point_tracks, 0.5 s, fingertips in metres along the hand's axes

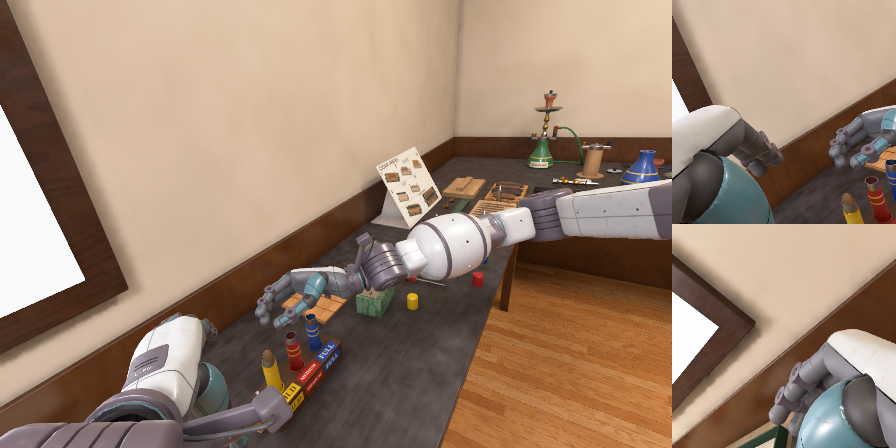R -120 178 614, -58 52 -62, -78 -12 62, 26, tips 21 35 154, 33 81 155, 9 81 155. L -149 200 402, 10 62 78, 52 64 -57, 119, tips 22 14 152, 30 -130 154, 6 -130 154. Base. Camera 592, -10 -91 -40
0: (311.8, 276.2, 0.689)
1: (281.0, 318.9, 0.600)
2: (265.3, 311.8, 0.629)
3 thumb: (0.021, 0.035, 0.154)
4 index: (0.033, 0.081, 0.155)
5 middle: (0.009, 0.081, 0.155)
10: (169.4, 351.8, 0.308)
11: (235.7, 437.3, 0.362)
12: (201.8, 335.0, 0.442)
13 thumb: (0.022, 0.014, 0.152)
14 index: (0.030, -0.130, 0.154)
15 middle: (0.006, -0.130, 0.154)
base: (0.000, 0.000, 0.000)

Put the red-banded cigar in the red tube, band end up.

0: (321.4, 253.2, 0.724)
1: (289.9, 295.7, 0.657)
2: (280.3, 290.7, 0.695)
3 thumb: (0.022, 0.035, 0.154)
10: (169.5, 352.2, 0.309)
11: (235.6, 437.6, 0.362)
12: (201.8, 335.3, 0.442)
